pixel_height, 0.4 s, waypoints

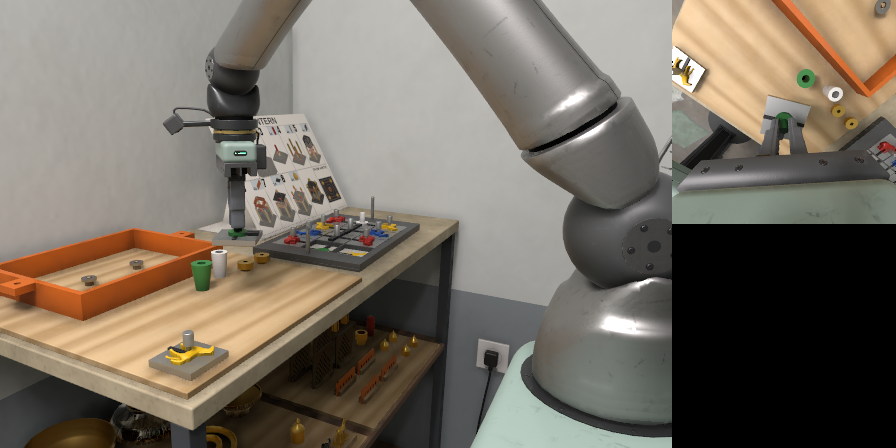R -150 192 814, 0 100 -1, -31 1 95, 12. Base. Camera 328, 0 24 97, 100 -1 0

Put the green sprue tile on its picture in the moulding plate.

R274204135501450501488 B500500500
